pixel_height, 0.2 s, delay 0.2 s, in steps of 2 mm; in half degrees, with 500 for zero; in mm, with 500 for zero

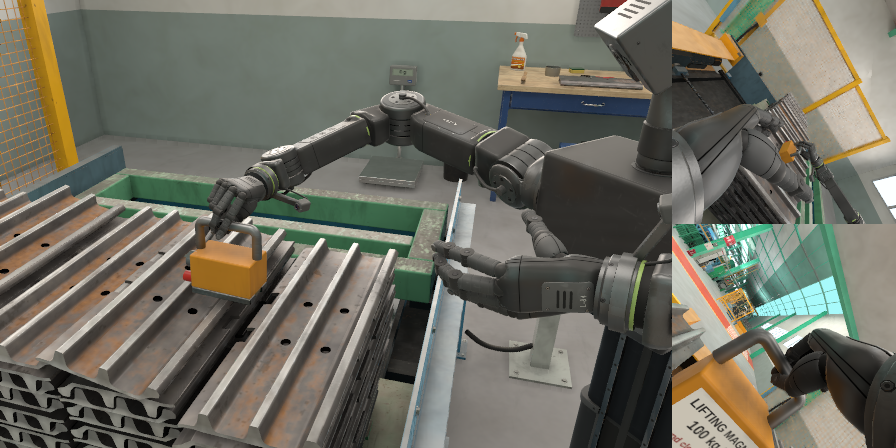R -190 407 799, -53 62 -57, -8 -71 -70, 0, tips 15 32 103, 19 40 104, 4 36 101, -8 34 49, -18 34 44. L 147 250 482, -33 -5 94, 92 -23 31, 81, tips 13 10 103, 18 -89 104, 3 -89 105, -11 -90 102, -24 -88 86. Camera 1691, 0 44 90, 100 0 0

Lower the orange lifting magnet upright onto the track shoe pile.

R255219660498494487501t503534480i495484491m500493494r500501499l500500499 L494234721500500500500
